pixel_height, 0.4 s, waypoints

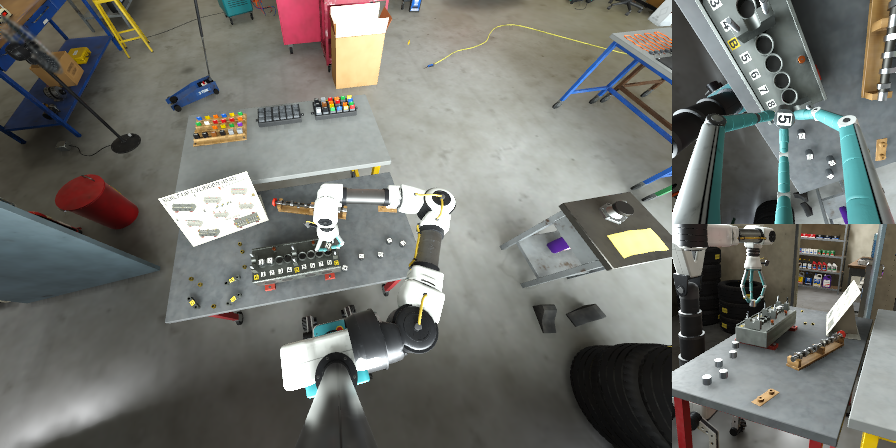R -32 915 363, 1 100 0, 72 -1 70, 26, tips 0 -21 199, 19 12 199, -12 7 198. Base. Camera 1143, 0 89 46, 100 0 0

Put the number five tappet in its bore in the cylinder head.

R304249191499454501485t500517495i478485492m519489492
